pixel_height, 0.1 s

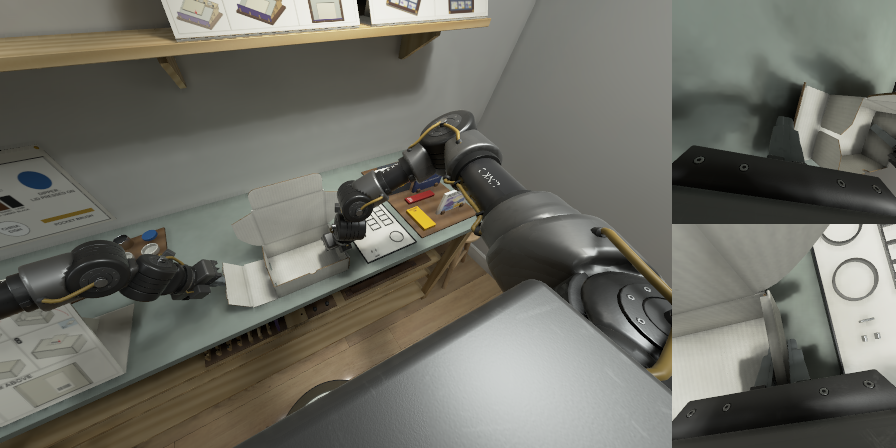R -2 628 470, -18 90 40, 91 0 42, 13. L -325 592 309, 25 88 41, 82 -42 40, 0. Base. Head -25 48. Camera 650, 0 74 67, 100 0 0

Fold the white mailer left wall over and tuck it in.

R335244015503500502500 L227275081500500500501
